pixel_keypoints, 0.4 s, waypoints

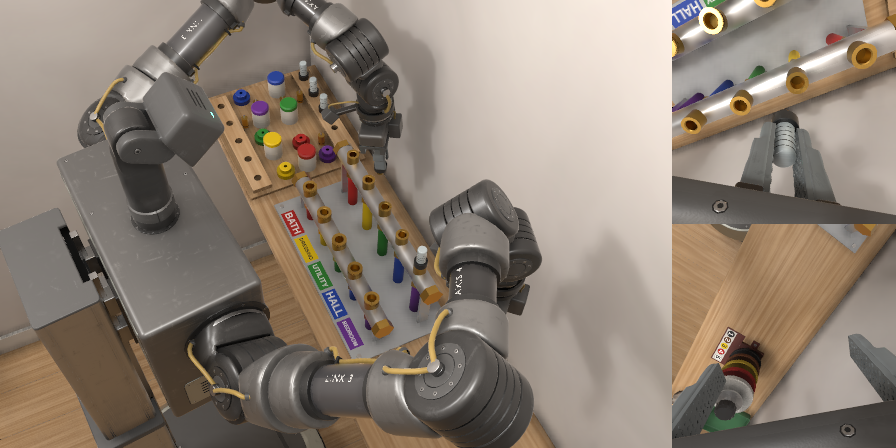R 217 148 1168, 1 59 81, 34 -76 55, 110. L 88 -127 1543, 13 60 79, 21 -79 57, 17. Base. Camera 1422, -1 -59 -81

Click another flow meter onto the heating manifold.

R658584500635705500656596500 L560396451566452453563470455 B500500501
